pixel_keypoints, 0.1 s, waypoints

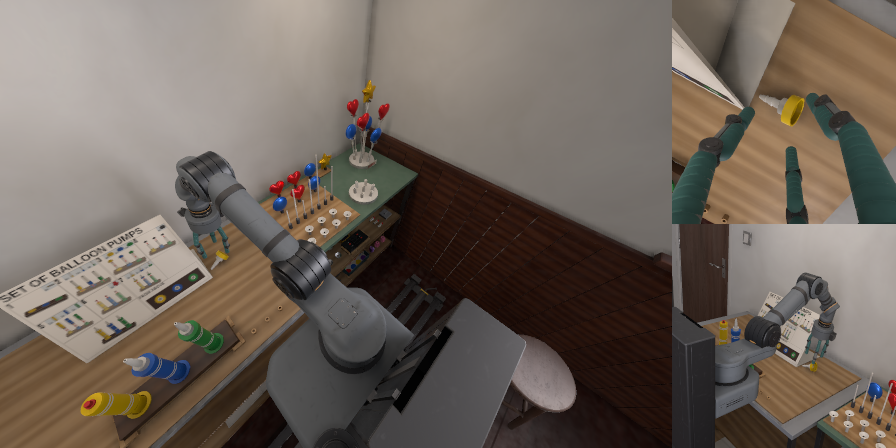R -477 96 886, -15 69 70, -42 -69 59, 76. Base. Camera 847, 0 -63 -78

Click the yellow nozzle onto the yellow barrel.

R376520547 B500499500
